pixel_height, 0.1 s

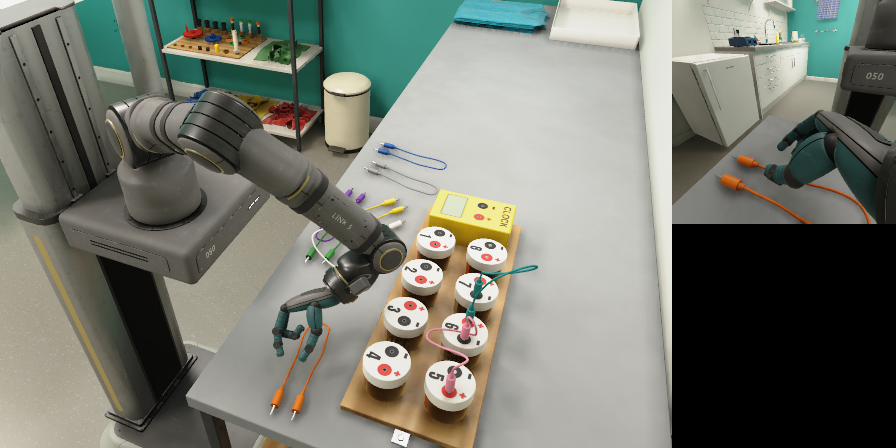R -76 681 517, -21 70 -69, -96 0 29, 13, tips 13 21 104, 13 58 106, 5 37 62. Base. Camera 730, -1 63 78, 100 1 0

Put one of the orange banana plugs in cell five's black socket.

R290352046500500500499t501500501i500500499m500500500
